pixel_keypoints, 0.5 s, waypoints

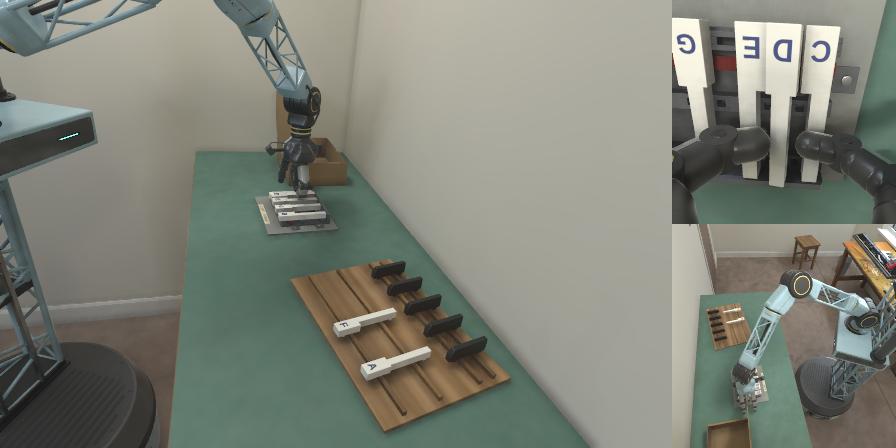R -116 -96 1233, -8 90 44, -32 -44 84, 19, tips 0 -23 158, 30 113 166, 0 19 160, -30 111 168. Base. Camera 555, 10 -88 -47

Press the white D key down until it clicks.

R459391487459451494456445487t500501500i500511492m500500500r500514489 B500500500
